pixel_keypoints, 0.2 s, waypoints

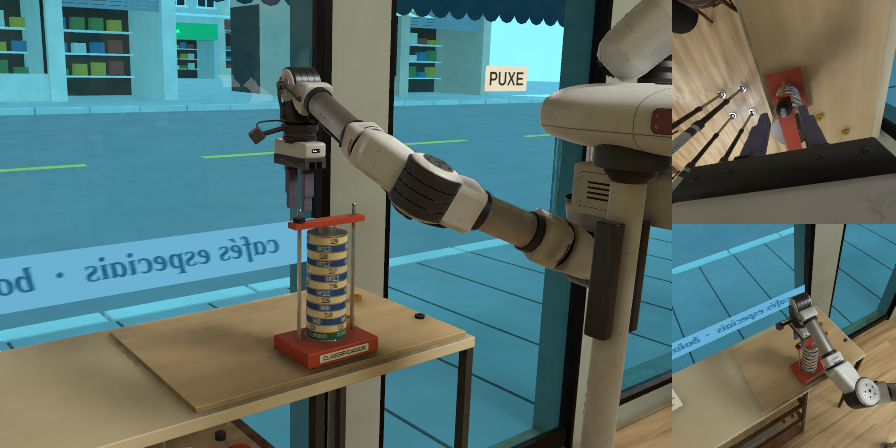R -71 -39 1369, -2 98 21, -58 -18 79, 40. Base. Camera 583, 1 -98 -21

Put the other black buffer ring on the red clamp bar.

R471361507479457507462450507 B500500500
